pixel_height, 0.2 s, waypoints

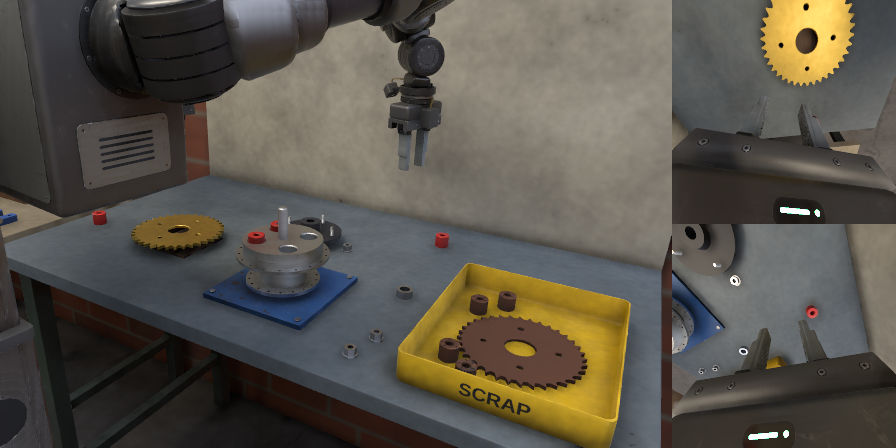R 163 281 1081, 0 100 1, 71 -1 71, 40. L -354 289 1164, 0 100 -1, -76 0 -65, 42. Base. Camera 471, 1 36 93, 100 -3 0

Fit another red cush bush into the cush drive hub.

R426183143515546501506 L144160152488523499503 B500500500
